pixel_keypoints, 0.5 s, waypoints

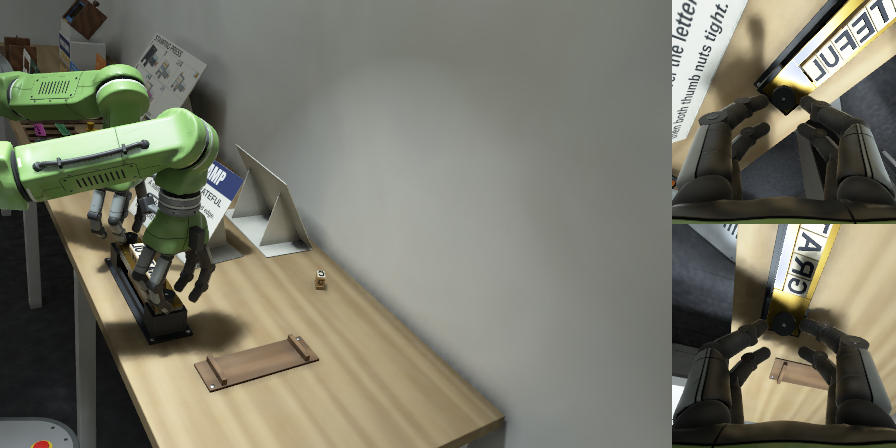R -256 110 888, -18 89 42, 61 -23 76, 34, tips 19 -25 147, 18 25 147, -18 25 147, -18 -25 147. L -398 8 1040, -18 89 43, -20 39 -90, 34, tips 18 25 147, 18 -25 147, -18 -25 147, -18 25 146. Base. Camera 600, 18 -89 -43

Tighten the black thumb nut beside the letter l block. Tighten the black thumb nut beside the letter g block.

R343506502328612508349600497t500506500i500492500m500493500r500507500 L285420503278516508290503497t500492500i500507500m500506500r500494500 B500500500
